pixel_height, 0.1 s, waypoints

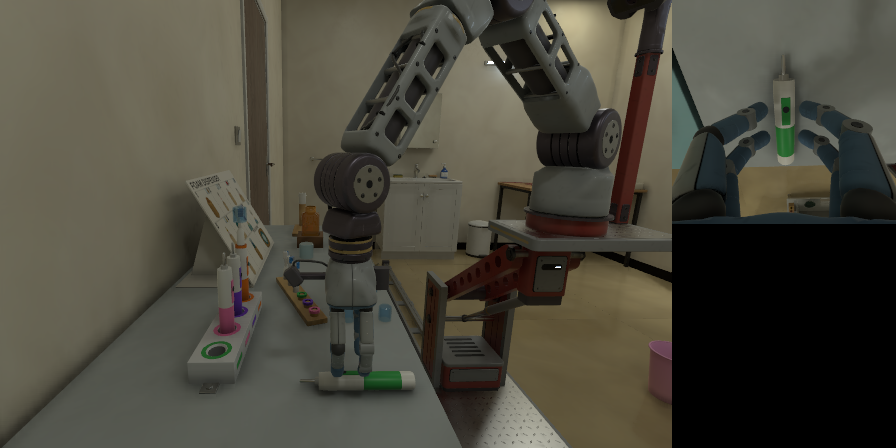R 25 294 464, 2 100 0, -3 0 100, 33, tips 18 -24 146, 18 24 147, -18 24 147, -18 -25 146. Camera 347, 0 21 98, 100 -2 0

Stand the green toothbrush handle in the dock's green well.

R348362041500499501501t500500500i500500500m500499500r500500500
